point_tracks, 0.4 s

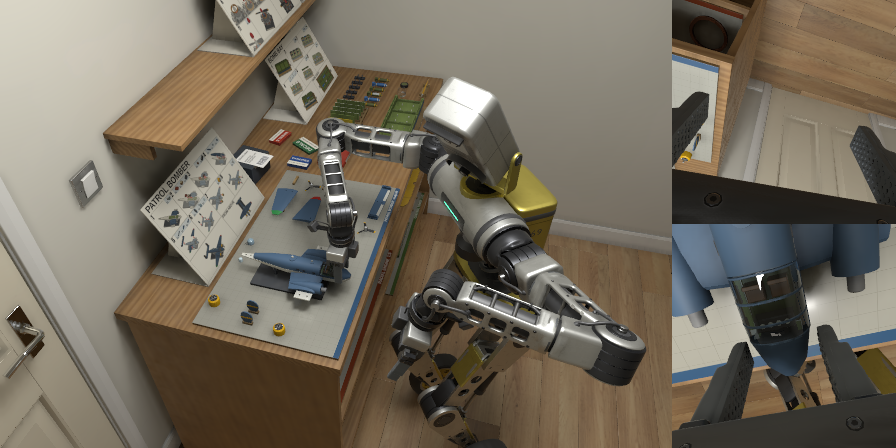R 16 131 1554, 3 74 67, 30 -65 70, 51. L 127 254 1138, -30 65 70, -22 66 -72, 110. Base. Camera 1228, -3 -74 -67
0: (339.7, 239.1, 1.473)
1: (336.9, 279.4, 1.529)
2: (344.4, 261.4, 1.578)
10: (421.7, 316.6, 1.054)
11: (392.9, 375.9, 1.091)
12: (402.0, 323.2, 1.185)
base: (0.000, 0.000, 0.000)

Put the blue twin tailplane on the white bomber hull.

0: (336.9, 219.5, 1.471)
1: (335.8, 261.0, 1.526)
2: (340.4, 243.1, 1.577)
10: (421.7, 316.7, 1.055)
11: (392.9, 375.9, 1.091)
12: (402.1, 323.2, 1.185)
